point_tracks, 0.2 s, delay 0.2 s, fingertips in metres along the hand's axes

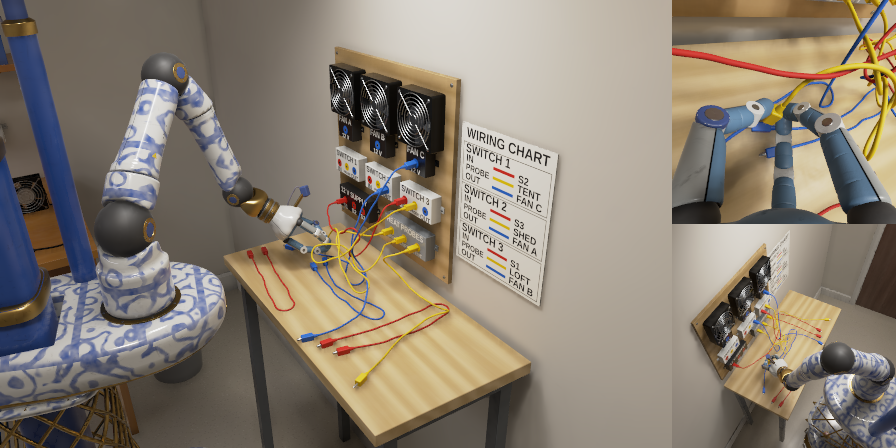R -28 53 1508, 83 52 19, -16 56 -81, 4, tips 0 -20 145, 5 2 147, -4 2 147. Base. Camera 771, -4 -90 -44
0: (282.8, 219.2, 1.485)
1: (324.5, 241.4, 1.518)
2: (322.8, 247.1, 1.498)
3 thumb: (0.000, -0.020, 0.145)
4 index: (0.005, 0.002, 0.147)
5 middle: (-0.004, 0.002, 0.147)
base: (0.000, 0.000, 0.000)

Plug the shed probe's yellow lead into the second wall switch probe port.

0: (276.5, 214.6, 1.480)
1: (319.7, 233.8, 1.526)
2: (314.0, 248.5, 1.475)
3 thumb: (0.000, 0.010, 0.126)
4 index: (-0.033, -0.020, 0.104)
5 middle: (0.035, -0.020, 0.104)
